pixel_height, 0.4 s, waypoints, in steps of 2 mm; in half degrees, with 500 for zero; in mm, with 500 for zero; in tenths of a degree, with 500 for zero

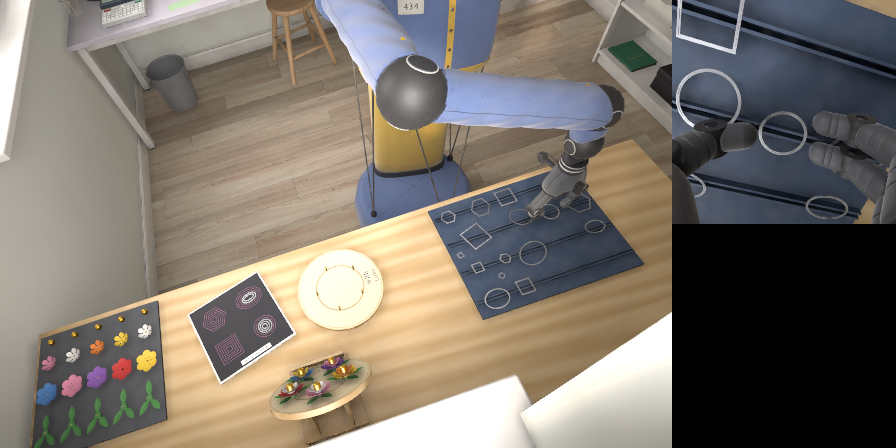R 447 1040 655, 0 100 1, 87 0 49, 46, tips 0 -35 159, 15 34 160, -15 34 161. Base. Camera 1848, -11 84 53, 99 13 0

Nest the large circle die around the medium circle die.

R547208398500500500501t500500500i500500501m500500500 B500500500
